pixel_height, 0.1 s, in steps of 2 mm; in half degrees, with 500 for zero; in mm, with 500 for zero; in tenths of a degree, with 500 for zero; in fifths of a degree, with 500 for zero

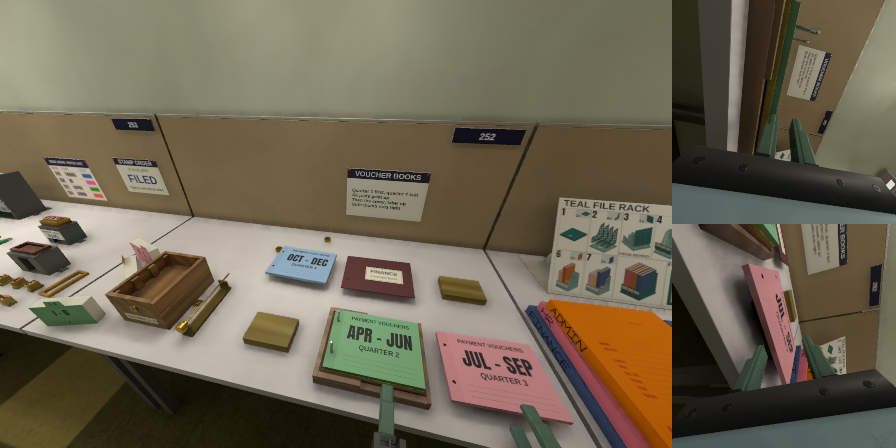R 326 497 152, 18 20 96, 4 -98 19, 50. L 95 493 193, 21 1 98, 0 -100 1, 17. Base. Head 12 31. Camera 1335, 0 52 86, 100 0 0

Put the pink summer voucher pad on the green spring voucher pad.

R523424418 L386395421 E501499
